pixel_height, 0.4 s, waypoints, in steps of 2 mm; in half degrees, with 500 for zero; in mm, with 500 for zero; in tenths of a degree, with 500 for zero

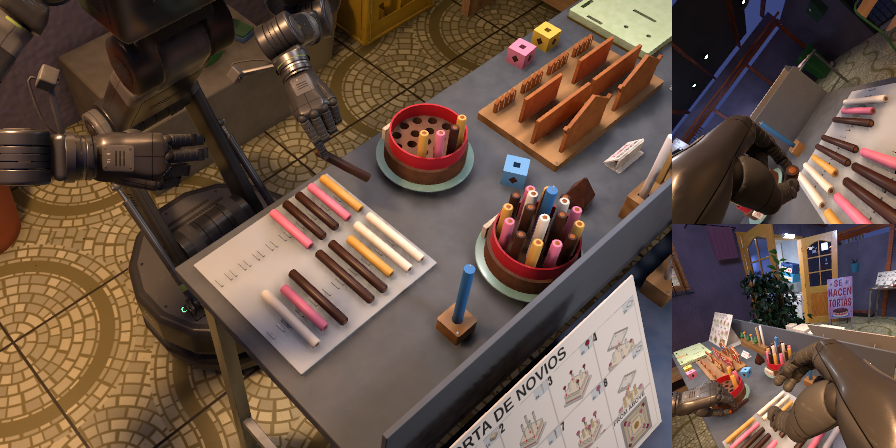R -216 776 749, 47 61 64, 88 -28 -37, 24, tips 15 27 124, 23 66 126, 7 66 125, -10 40 66, -21 39 60. L -26 978 930, 37 84 -40, -18 48 86, 4, tips 15 -31 124, 16 -56 125, 6 -45 62, -10 -43 56, -22 -41 51. Base. Camera 1932, 0 79 62, 100 0 0

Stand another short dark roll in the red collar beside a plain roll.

R185144579500500500500t500500500i500500500m500499500l500500500 L349125496482463535496t501490497i502509496m500501500r500500500l500500500 B500500500
